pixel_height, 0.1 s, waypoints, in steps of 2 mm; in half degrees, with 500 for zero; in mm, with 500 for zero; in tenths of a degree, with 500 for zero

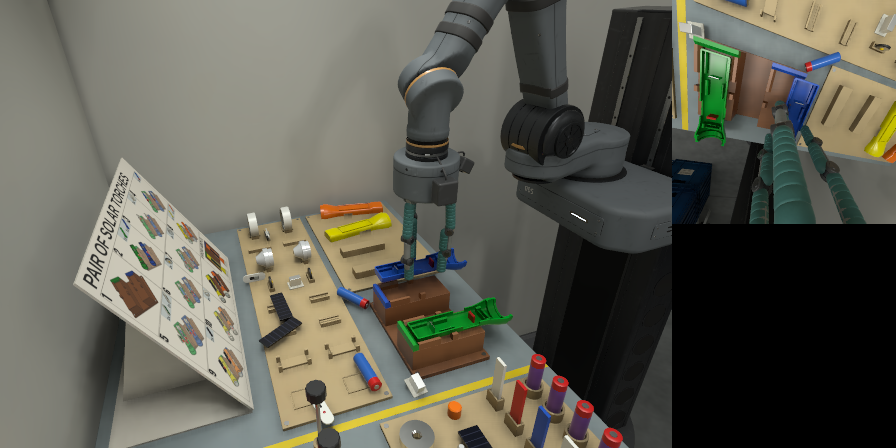R 124 432 640, -1 100 1, -97 -1 22, 54. Base. Camera 1324, -3 48 88, 100 6 0

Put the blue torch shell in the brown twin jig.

R424266445499499500495 B500501500
